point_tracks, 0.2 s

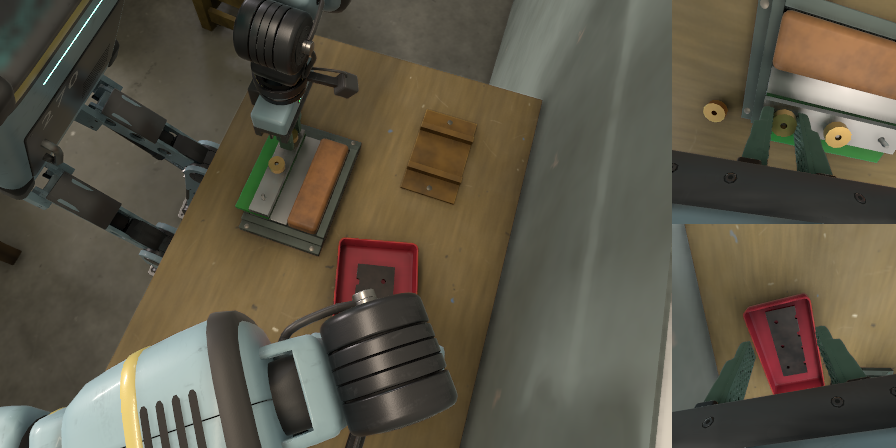R 33 158 479, 1 34 94, -99 -9 4, 63. L -71 -139 703, -1 34 94, -32 89 -33, 22. Base. Camera 663, 0 -34 -94
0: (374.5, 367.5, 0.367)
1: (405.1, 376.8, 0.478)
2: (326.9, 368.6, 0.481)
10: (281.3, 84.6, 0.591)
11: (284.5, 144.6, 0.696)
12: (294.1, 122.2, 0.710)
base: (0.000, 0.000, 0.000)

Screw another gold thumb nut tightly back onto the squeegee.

0: (374.4, 366.9, 0.367)
1: (405.0, 376.4, 0.478)
2: (326.9, 368.2, 0.481)
10: (281.9, 83.4, 0.591)
11: (284.9, 136.7, 0.701)
12: (294.7, 129.0, 0.706)
